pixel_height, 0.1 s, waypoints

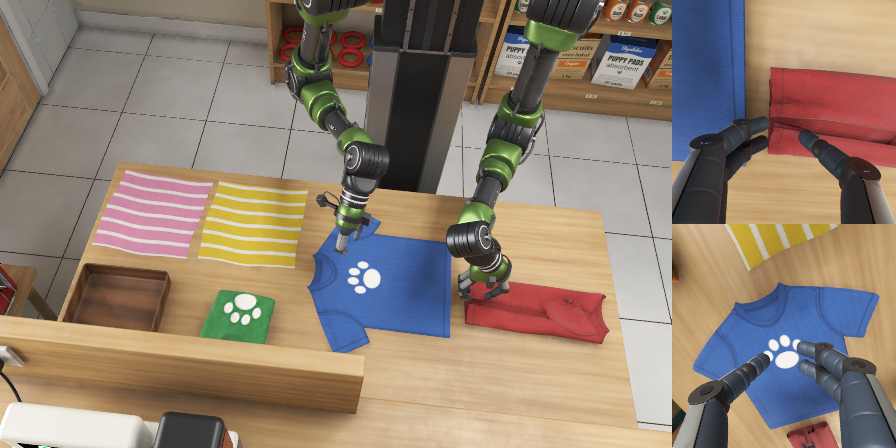R 72 1224 772, 0 100 1, 40 -1 92, 29, tips 0 -24 146, 12 22 147, -12 22 147. L 388 1298 677, 0 100 -2, 99 0 -11, 32, tips 0 25 146, 12 -24 147, -12 -24 147. Base. Camera 1356, 3 83 56, 100 -4 0

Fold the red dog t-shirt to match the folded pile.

R347240132500499500499t500501500i500500500m500500500 L477293053501504500499t500500500i500501500m500501500 B500500500
